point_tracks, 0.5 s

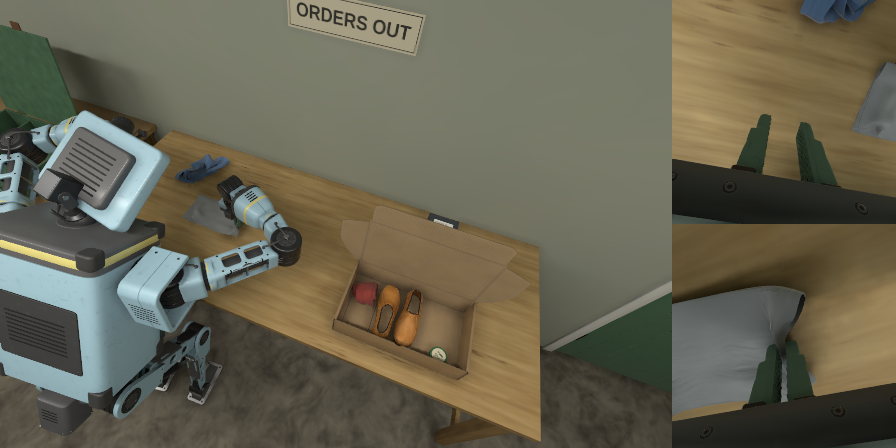R -388 -5 1289, -11 58 81, 89 43 -18, 7. L -739 -191 1261, -6 61 79, 93 31 -17, 28. Base. Camera 1071, 6 -60 -79
0: (233.4, 202.9, 1.192)
1: (234.9, 220.3, 1.291)
2: (240.5, 223.2, 1.287)
10: (131.8, 149.7, 1.166)
11: (150.3, 175.7, 1.257)
12: (140.1, 172.2, 1.265)
base: (0.000, 0.000, 0.000)

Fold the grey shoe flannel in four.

0: (223.8, 191.4, 1.163)
1: (227.8, 211.2, 1.261)
2: (233.2, 213.7, 1.255)
10: (131.7, 149.7, 1.166)
11: (150.3, 175.7, 1.257)
12: (140.0, 172.2, 1.265)
